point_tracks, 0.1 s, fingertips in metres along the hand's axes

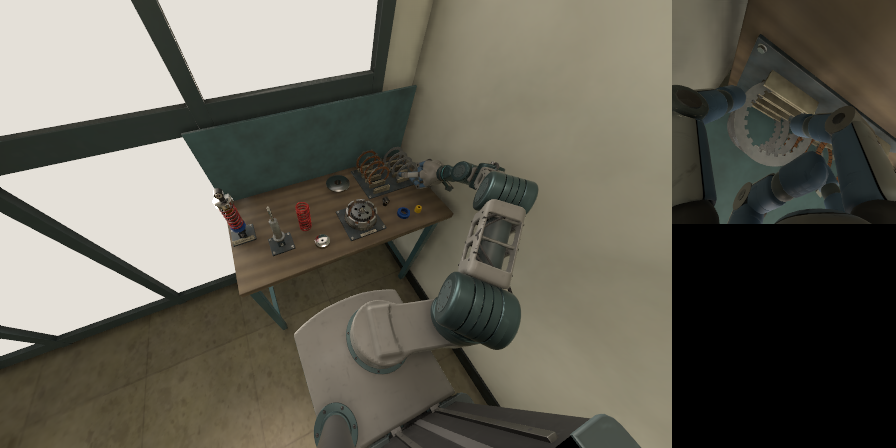R 341 -225 992, -38 -21 90, -92 18 -35, 103, tips 0 -62 158, 22 0 158, 0 59 157, 24 0 98. Base. Camera 751, 0 -59 -81
0: (433.0, 172.3, 0.884)
1: (422.8, 170.7, 1.014)
2: (400.6, 173.6, 0.971)
3 thumb: (0.000, -0.062, 0.158)
4 index: (0.022, 0.000, 0.158)
5 middle: (0.000, 0.059, 0.157)
6 ring: (0.024, 0.000, 0.098)
base: (0.000, 0.000, 0.000)

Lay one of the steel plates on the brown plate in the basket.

0: (433.5, 172.3, 0.888)
1: (423.5, 170.0, 1.016)
2: (401.3, 174.1, 0.975)
5 middle: (0.000, 0.060, 0.158)
6 ring: (0.023, 0.000, 0.099)
